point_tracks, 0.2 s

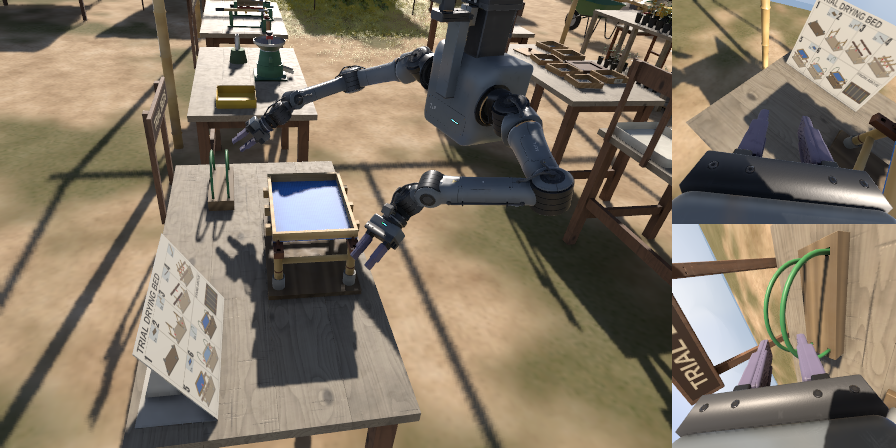R -386 -317 1896, -82 54 21, 55 61 57, 36. L 71 94 1274, -63 77 -13, -68 -46 58, 42. Base. Camera 1079, 6 -81 -58
0: (261.7, 125.9, 1.872)
1: (233.3, 138.3, 1.880)
2: (242.6, 148.3, 1.912)
10: (389.1, 223.8, 1.290)
11: (353.4, 252.5, 1.292)
12: (369.9, 264.2, 1.256)
base: (0.000, 0.000, 0.000)

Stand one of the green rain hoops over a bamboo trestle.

0: (258.7, 128.0, 1.874)
1: (230.3, 140.5, 1.882)
2: (239.8, 150.4, 1.915)
